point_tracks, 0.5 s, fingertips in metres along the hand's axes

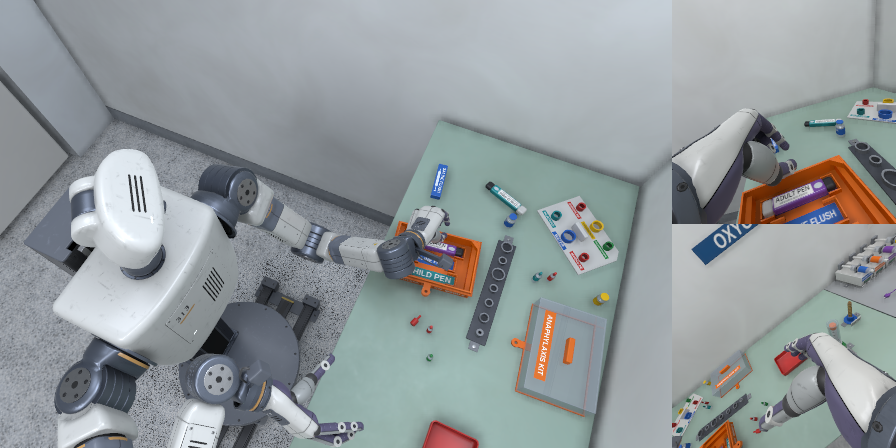R 10 287 780, 76 -16 63, 38 90 -22, 96, tips 15 -12 123, 21 106 124, 4 106 125, -13 107 122, -28 104 102. L 273 12 1156, 54 18 83, -26 97 -4, 7, tips 15 -31 124, 15 -62 126, 7 -44 75, -10 -40 66, -21 -39 60. Base. Camera 1171, -2 -46 -89
0: (281.9, 423.5, 0.705)
1: (327.9, 359.5, 0.793)
2: (354.1, 426.7, 0.767)
3 thumb: (0.015, -0.012, 0.123)
4 index: (0.021, 0.106, 0.124)
5 middle: (0.004, 0.106, 0.125)
6 ring: (-0.013, 0.107, 0.122)
7 little: (-0.028, 0.104, 0.102)
10: (426.1, 218.7, 1.057)
11: (442.5, 232.8, 1.156)
12: (445.2, 222.4, 1.157)
13 thumb: (0.015, -0.031, 0.124)
14 index: (0.015, -0.062, 0.126)
15 middle: (0.007, -0.044, 0.075)
16 ring: (-0.010, -0.040, 0.066)
17 little: (-0.021, -0.039, 0.060)
base: (0.000, 0.000, 0.000)

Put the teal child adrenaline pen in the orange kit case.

0: (281.9, 423.6, 0.705)
1: (327.9, 359.5, 0.793)
2: (354.1, 426.7, 0.767)
10: (426.0, 218.9, 1.057)
11: (442.5, 233.0, 1.156)
12: (445.2, 222.6, 1.157)
15 middle: (0.006, -0.044, 0.075)
base: (0.001, 0.071, 0.000)
